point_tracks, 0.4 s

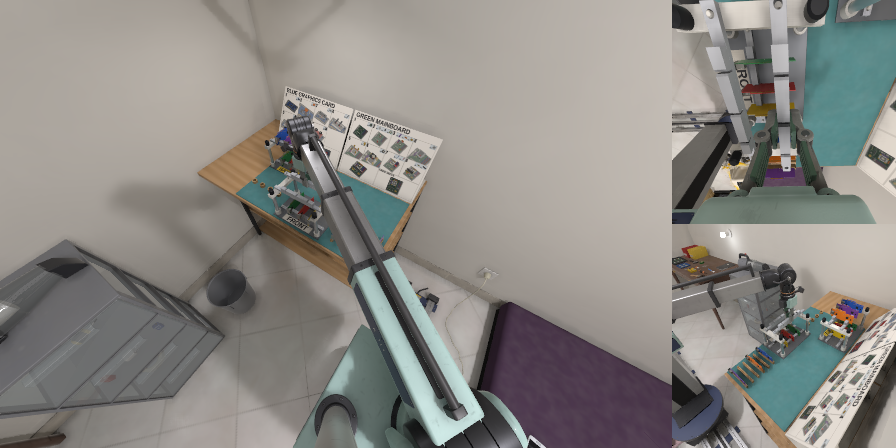R -114 -169 893, 0 57 82, 56 -68 47, 13. Base. Camera 826, 0 -57 -82
0: (302.9, 156.0, 0.795)
1: (303.9, 183.1, 0.886)
2: (309.0, 178.1, 0.901)
base: (0.000, 0.000, 0.000)

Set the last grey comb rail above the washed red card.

0: (303.4, 157.1, 0.800)
1: (305.3, 182.8, 0.894)
2: (308.4, 179.8, 0.903)
